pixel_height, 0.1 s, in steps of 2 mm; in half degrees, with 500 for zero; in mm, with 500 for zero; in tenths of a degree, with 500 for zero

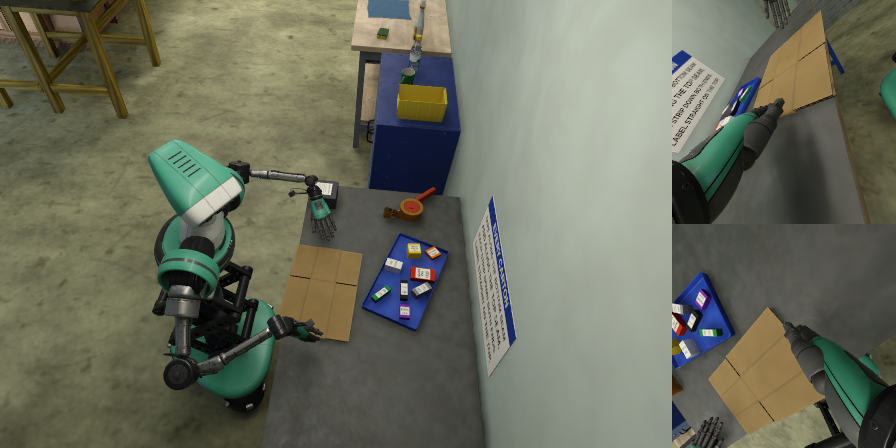R -53 1527 864, 24 35 91, 32 85 -41, 30, tips 56 104 74, 27 143 97, 5 153 102, -17 145 98, -40 122 87. L -21 1653 1388, 14 98 -10, -29 14 95, 28, tips 55 -104 74, 26 -141 100, 4 -154 102, -17 -145 97, -40 -121 88. Base. Camera 2457, 2 76 65, 100 -3 0

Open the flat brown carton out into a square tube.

R307313460500502500499t500500500i500500500r500499500l500502497 L321228396500503500501t500500500i500497496m500501500r500501500l500500499 B500500500
